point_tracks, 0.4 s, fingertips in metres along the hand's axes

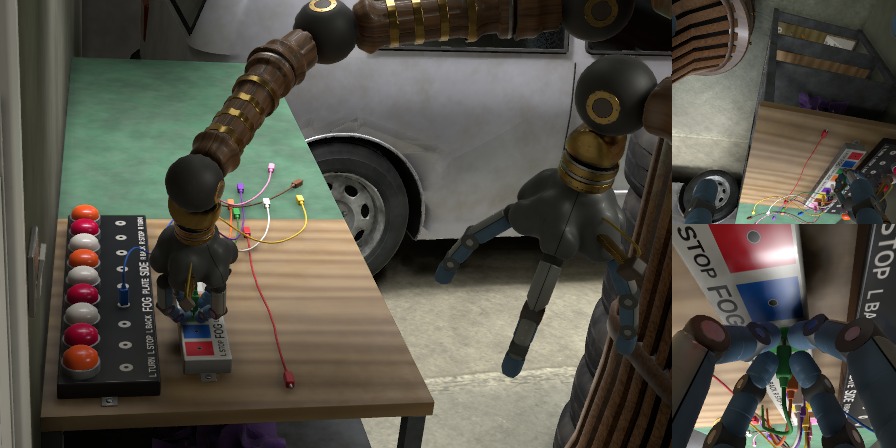R -228 133 1655, -11 67 73, -70 -57 43, 17, tips 0 -17 179, 17 0 179, 0 19 179, -19 0 179. L 231 96 1199, -18 80 58, -36 49 -79, 195, tips 0 110 179, 110 0 179, 0 -110 179, -110 0 179. Base. Camera 885, 10 -90 -42
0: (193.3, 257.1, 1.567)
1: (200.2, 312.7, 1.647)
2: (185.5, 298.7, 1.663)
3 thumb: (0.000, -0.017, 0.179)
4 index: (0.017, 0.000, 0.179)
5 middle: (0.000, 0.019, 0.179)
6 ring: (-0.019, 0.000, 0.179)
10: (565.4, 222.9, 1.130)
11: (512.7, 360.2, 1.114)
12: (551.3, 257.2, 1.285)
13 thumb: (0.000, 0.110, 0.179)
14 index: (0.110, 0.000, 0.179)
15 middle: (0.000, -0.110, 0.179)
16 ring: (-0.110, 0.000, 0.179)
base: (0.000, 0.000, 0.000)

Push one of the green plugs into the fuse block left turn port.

0: (195.8, 240.3, 1.594)
1: (197.7, 306.8, 1.649)
2: (189.0, 300.5, 1.661)
3 thumb: (0.000, -0.018, 0.180)
4 index: (0.018, 0.000, 0.179)
5 middle: (-0.008, 0.004, 0.171)
6 ring: (-0.004, 0.009, 0.171)
10: (565.3, 222.7, 1.131)
11: (512.7, 360.0, 1.114)
12: (551.2, 257.2, 1.285)
